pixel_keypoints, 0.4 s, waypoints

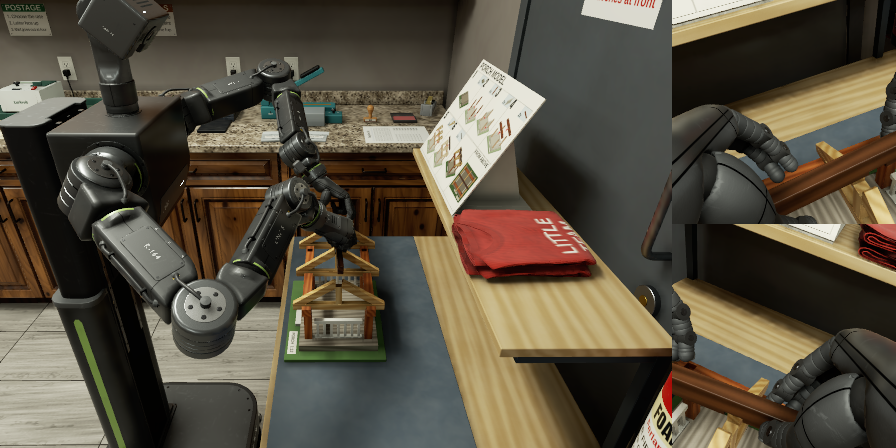R 5 42 1031, -1 58 82, 100 0 1, 7, tips 13 30 104, 18 49 107, 3 50 105, -9 34 56, -18 33 50. L 0 -1 1115, -1 100 1, -100 -1 -5, 33, tips 12 -16 105, 19 -62 106, 6 -62 105, -8 -34 56, -18 -33 50. Base. Camera 812, 0 -87 -50

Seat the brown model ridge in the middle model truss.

R502478500497526500505526500t501513495i499493498m500495498r500500500l500500500 L500424500492498500506498499t502486500i499507501m498509501r500500499l500500500 B500500500
